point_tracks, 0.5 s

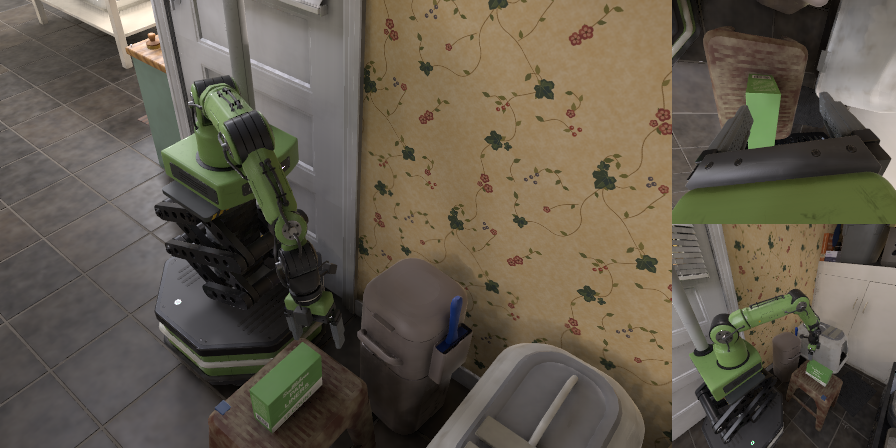R -39 251 1285, 17 81 56, 91 9 -41, 94. Camera 1609, 0 -74 -67
0: (307.0, 295.5, 1.218)
1: (295.1, 331.0, 1.309)
2: (340.6, 339.9, 1.262)

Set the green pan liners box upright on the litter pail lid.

0: (293.5, 313.0, 1.202)
1: (272.6, 340.3, 1.297)
2: (311.0, 366.4, 1.242)
